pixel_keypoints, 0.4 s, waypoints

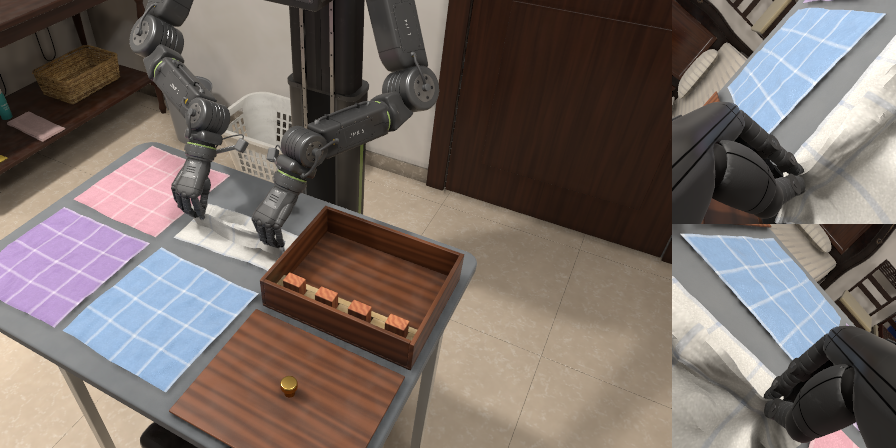R -285 -21 1245, -1 78 62, -34 58 -74, 0, tips 14 33 103, 18 41 105, 4 38 105, -11 38 102, -23 40 92. L -134 31 1186, -3 77 64, 61 -49 62, 0, tips 15 -33 103, 18 -43 106, 3 -36 104, -11 -38 102, -23 -40 92. Base. Camera 848, 0 -75 -66

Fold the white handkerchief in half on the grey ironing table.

R352430501364494503359504503t504529483i497480489m501490494r500500500l500500500 L426467504434532505427540505t503469482i496524487m501508495r500500500l501500500 B500500500
